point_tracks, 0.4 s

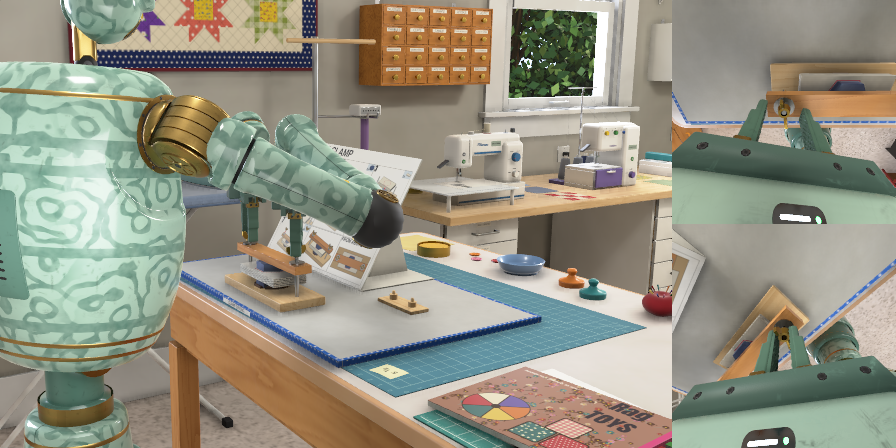R -75 47 1579, -1 98 20, -5 20 -98, 16. L -181 19 1747, 0 98 21, 32 20 -93, 46. Base. Camera 484, 1 -98 -20
0: (295.2, 185.2, 1.555)
1: (296.3, 245.4, 1.597)
2: (294.5, 249.8, 1.562)
10: (247.8, 175.5, 1.722)
11: (252.6, 235.3, 1.716)
12: (245.5, 228.9, 1.777)
base: (0.000, 0.000, 0.000)

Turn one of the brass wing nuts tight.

0: (295.4, 187.8, 1.556)
1: (295.8, 248.9, 1.590)
2: (294.8, 251.4, 1.570)
10: (248.1, 175.7, 1.722)
11: (252.8, 235.4, 1.717)
12: (245.8, 229.0, 1.778)
